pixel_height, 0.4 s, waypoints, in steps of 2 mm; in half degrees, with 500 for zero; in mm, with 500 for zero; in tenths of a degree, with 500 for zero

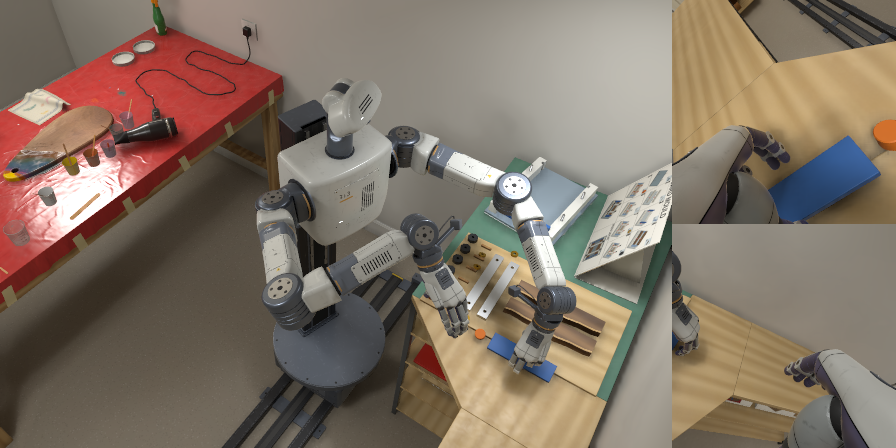R 263 1136 757, 0 100 0, 61 0 -80, 96, tips 15 -12 123, 21 106 124, 4 106 125, -13 107 122, -28 104 102. L 521 1414 802, 16 96 23, 56 -28 78, 63, tips 14 -8 125, 23 -85 125, 6 -86 125, -10 -41 66, -21 -39 60. Base. Camera 2296, 1 74 67, 100 -1 0

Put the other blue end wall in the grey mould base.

R444310580 L520356430500500500500t500500500i500500500m500500501r500500500l499500500 B500501500
